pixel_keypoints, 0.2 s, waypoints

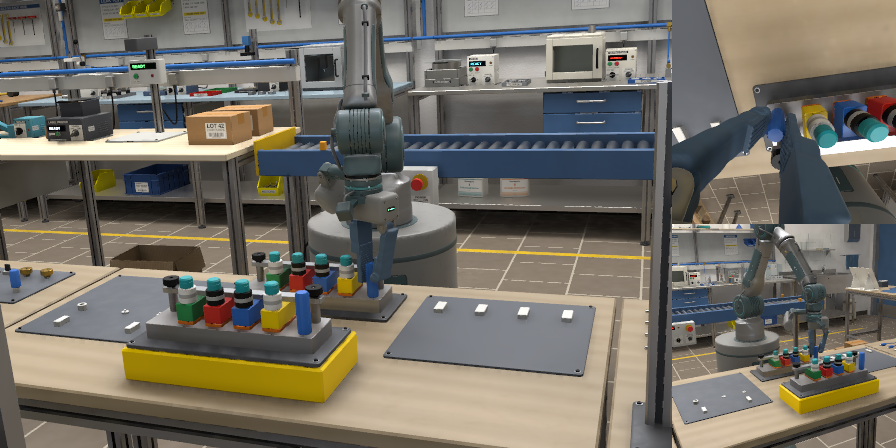R 55 87 1377, 6 96 26, -70 -14 70, 18. Base. Camera 496, -6 -97 -25

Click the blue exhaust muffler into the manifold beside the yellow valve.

R527473500548580490515568510 B500500500
